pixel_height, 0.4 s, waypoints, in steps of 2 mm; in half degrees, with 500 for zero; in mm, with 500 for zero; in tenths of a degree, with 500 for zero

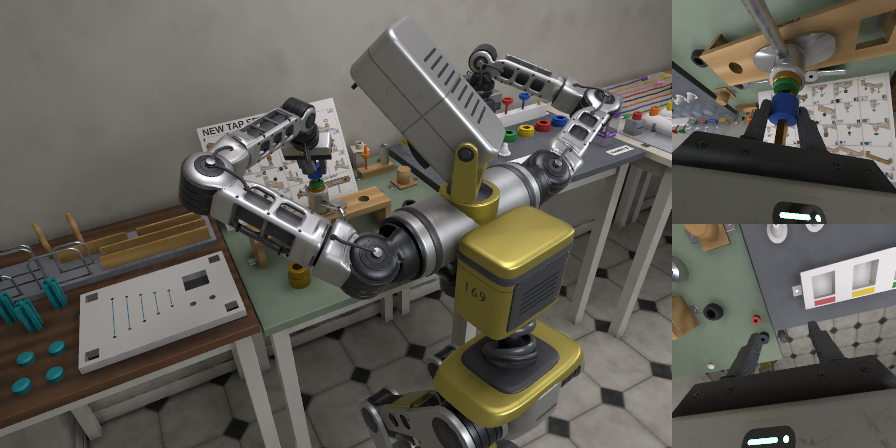R 338 555 1193, 0 100 1, 92 0 40, 65. L -97 537 1038, 5 87 49, -99 0 11, 37. Base. Camera 1535, -5 56 83, 100 8 0

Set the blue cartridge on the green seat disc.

R474136490 L314172493500500500494 B500500500
